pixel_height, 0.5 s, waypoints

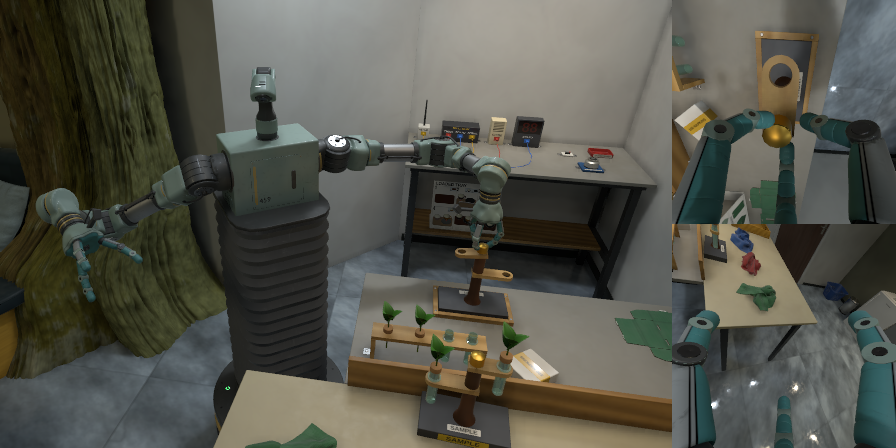R -541 703 952, 66 45 -61, -70 6 -71, 142, tips 0 -82 147, 71 41 147, -71 41 147. L 468 812 1286, 0 100 -4, -40 3 92, 34, tips 0 28 144, 22 -8 145, -22 -9 146. Base. Camera 1058, 1 50 86, 100 -2 0

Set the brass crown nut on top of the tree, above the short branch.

R104273355 L480243246500500500517t500506503i508491502m492492501
